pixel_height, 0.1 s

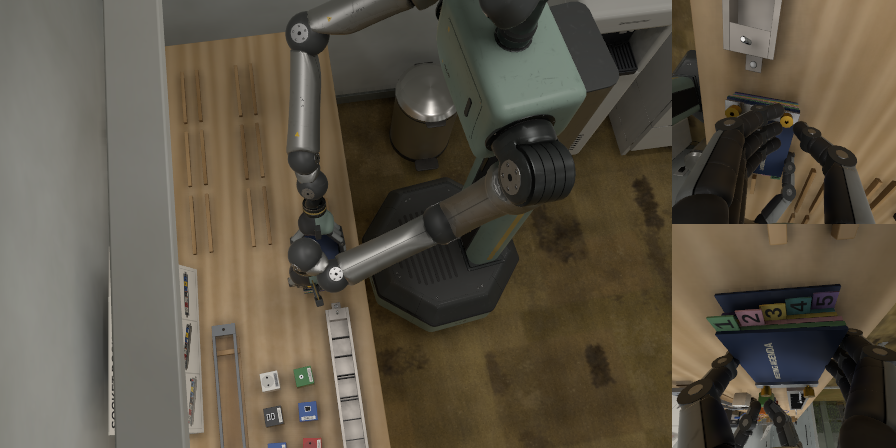R -56 1727 536, 4 89 -45, 99 2 15, 99, tips 0 -59 145, 23 55 147, 0 57 147, -23 57 146. L -75 1680 442, 1 100 1, -97 1 -25, 12, tips 0 20 149, 23 -9 147, 0 -9 146, -23 -10 147. Base. Camera 1758, -1 94 33, 100 1 0

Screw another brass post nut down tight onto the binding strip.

R318250026501500500485t500531499i500485501m500479501r500480501 L312280081499449499493t500492497i500500500m500500500r500500500 B500500500
